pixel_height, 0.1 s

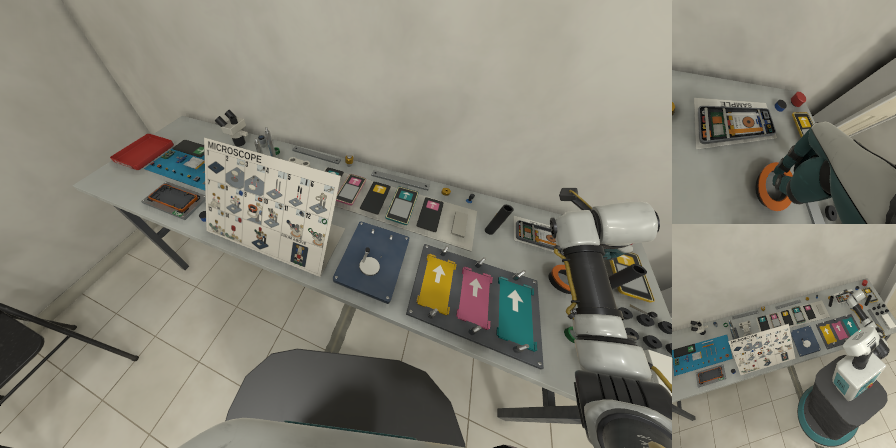R 610 551 329, 0 100 0, 92 0 39, 0, tips 14 38 124, 18 50 125, 6 43 73, -10 40 65, -21 39 58. Base. Camera 658, -1 79 61, 100 1 0

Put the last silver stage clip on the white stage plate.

R573252108500500500501t500503499i499502500m500500500r500500500l500500500 B495470509
